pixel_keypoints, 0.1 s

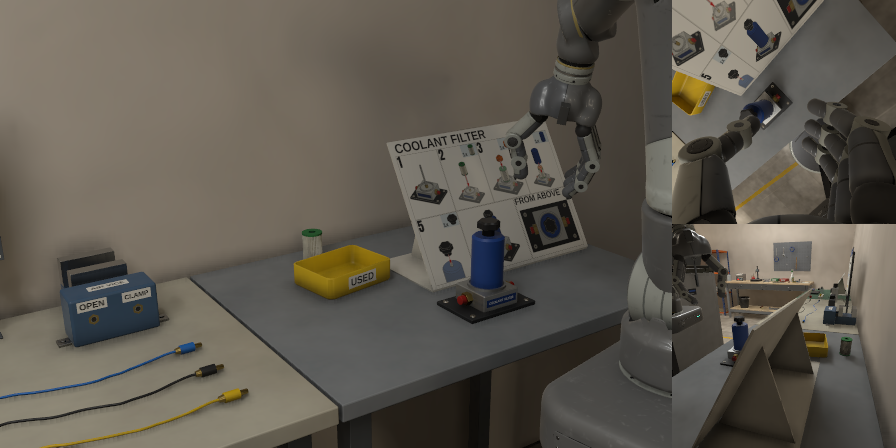R 363 -87 1367, -7 84 54, 95 22 -22, 60, tips 0 -45 176, 30 39 178, 0 39 178, -30 39 178. Camera 607, -3 -95 -31

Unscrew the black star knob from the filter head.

R704322510672415505715426501t500503500i500498500m500498500r500498500
